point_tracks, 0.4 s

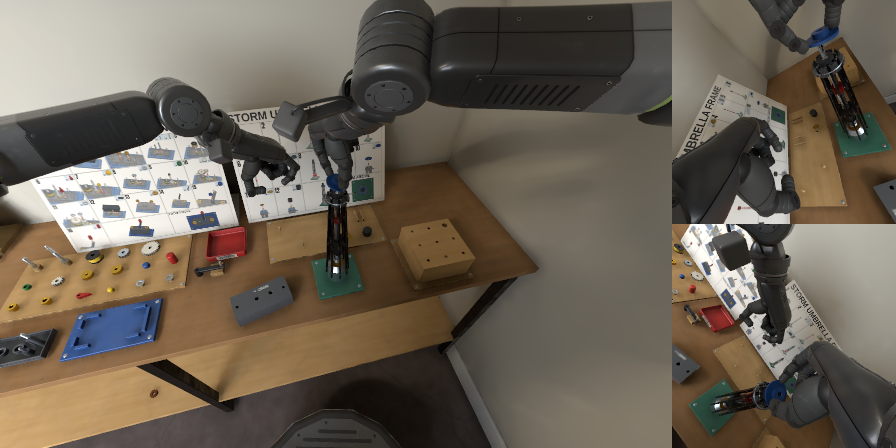R -1 -80 445, 9 62 78, -55 -62 56, 14, tips 15 26 125, 16 64 126, 7 44 68, -10 42 60, -22 41 54. L -128 -71 563, 1 67 75, -83 42 -37, 20, tips 16 -22 106, 17 -71 108, 6 -43 74, -10 -40 66, -22 -39 59. Base. Head 1 44. Camera 594, 0 -67 -74
0: (325.3, 103.6, 0.352)
1: (340.0, 179.4, 0.436)
2: (328.7, 168.7, 0.455)
3: (0.015, 0.026, 0.125)
4: (0.016, 0.064, 0.126)
5: (0.007, 0.044, 0.068)
6: (-0.010, 0.042, 0.060)
7: (-0.022, 0.041, 0.054)
10: (261.4, 136.2, 0.474)
11: (264.4, 192.2, 0.556)
12: (282.2, 185.0, 0.571)
13: (0.016, -0.022, 0.106)
14: (0.017, -0.071, 0.108)
15: (0.006, -0.043, 0.074)
16: (-0.010, -0.040, 0.066)
17: (-0.022, -0.039, 0.059)
base: (0.000, 0.000, 0.000)
head: (0.019, 0.766)

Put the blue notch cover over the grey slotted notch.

0: (328.0, 107.7, 0.358)
1: (337.7, 180.1, 0.446)
2: (331.0, 173.8, 0.457)
3: (0.015, 0.030, 0.124)
4: (0.016, 0.059, 0.124)
5: (0.007, 0.044, 0.067)
6: (-0.010, 0.041, 0.060)
10: (261.4, 136.2, 0.474)
11: (264.5, 192.2, 0.556)
12: (282.1, 185.0, 0.571)
17: (-0.021, -0.039, 0.059)
head: (0.017, 0.765)
